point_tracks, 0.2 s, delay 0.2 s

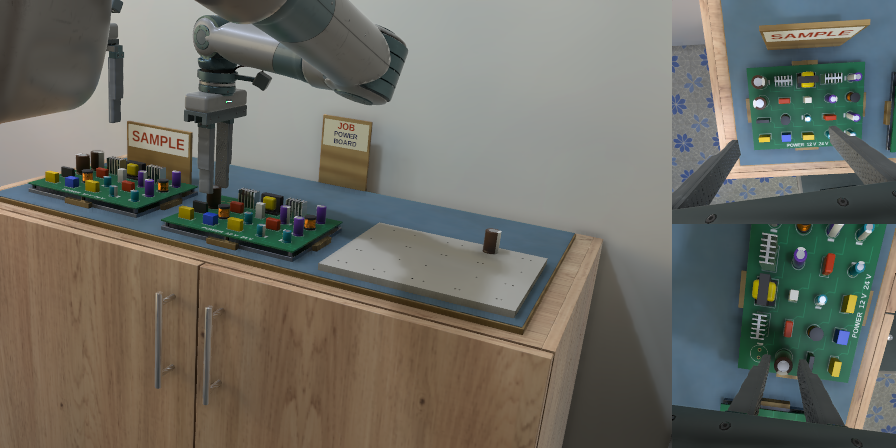R -220 -73 1370, -8 95 31, -42 25 -87, 39. L -476 -212 1429, -8 95 31, 94 17 -30, 128. Base. Camera 446, 8 -95 -31
0: (215.3, 116.6, 1.333)
1: (222.2, 179.3, 1.396)
2: (203.8, 185.9, 1.344)
10: (80.7, 45.0, 1.392)
11: (115.8, 115.3, 1.407)
12: (49.6, 105.0, 1.451)
base: (0.000, 0.000, 0.000)

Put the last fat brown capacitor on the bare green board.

0: (238.0, 76.5, 1.304)
1: (242.3, 142.1, 1.368)
2: (228.0, 148.0, 1.314)
10: (80.7, 45.0, 1.392)
11: (115.7, 115.3, 1.407)
12: (49.6, 105.0, 1.451)
